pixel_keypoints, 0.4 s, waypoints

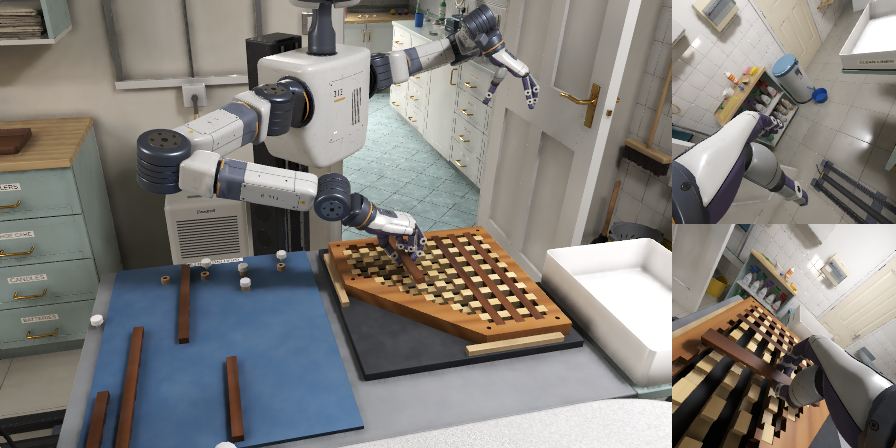R 144 68 1167, 29 84 47, 93 -36 6, 13, tips 15 33 124, 23 61 125, 6 61 124, -10 42 56, -22 42 51. L 463 -327 1489, 0 88 47, -95 -15 27, 96, tips 15 12 123, 21 -106 124, 4 -106 125, -13 -107 122, -28 -104 102. Base. Camera 700, 1 -88 -48

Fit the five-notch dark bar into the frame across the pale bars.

R553479503563554503571549502t502518494i498490496m500491496r499500501l501499501 L677249500 B500500500
